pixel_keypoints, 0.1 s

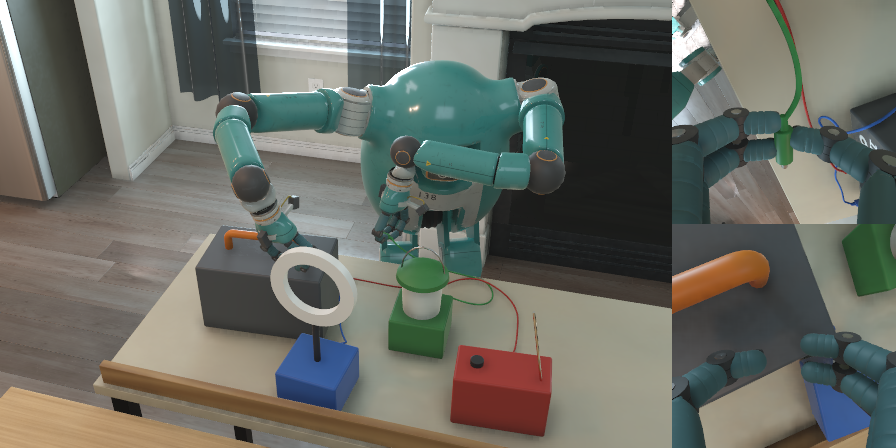R -86 85 1676, 33 69 64, 81 15 -57, 24, tips 0 -21 130, 12 20 131, -12 20 130. L 119 37 1891, -16 84 52, -58 35 -74, 5, tips 0 12 128, 12 -10 129, -12 -11 130. Base. Camera 2019, -3 -83 -56

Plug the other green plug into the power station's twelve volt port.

R437500500449555501468561499t500500500i500501501m500499500 L552457501539523502541518500t500484489i500514492m500515491 B500500500
